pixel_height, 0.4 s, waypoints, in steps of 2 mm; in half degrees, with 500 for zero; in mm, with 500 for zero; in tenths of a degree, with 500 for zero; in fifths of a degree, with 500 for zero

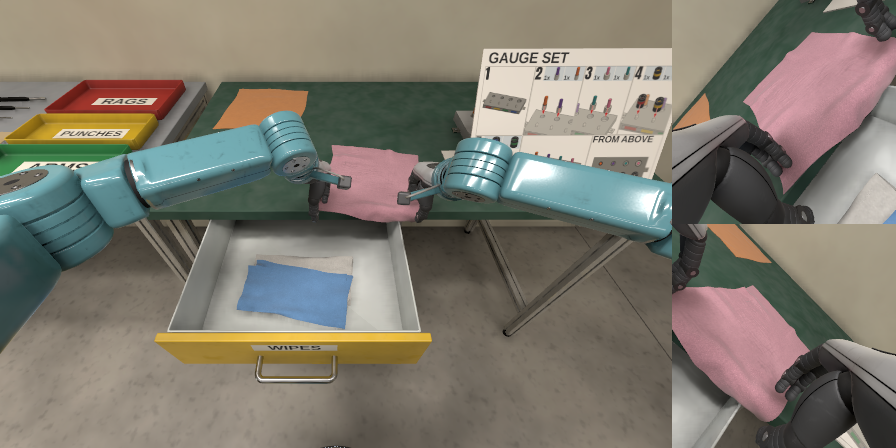R 166 418 415, 0 100 9, 0 -9 100, 41, tips 15 20 124, 21 75 125, 4 76 125. L -36 434 431, -2 100 -9, -20 -10 -97, 46, tips 15 -16 124, 21 -77 126, 4 -77 125. Base. Head 0 49. Camera 1311, 0 75 66, 100 0 0

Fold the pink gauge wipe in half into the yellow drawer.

R410209431550500500502t500498500i500500500m500499500 L324188440510497498499t500500500i500500499m500500500 B500500500
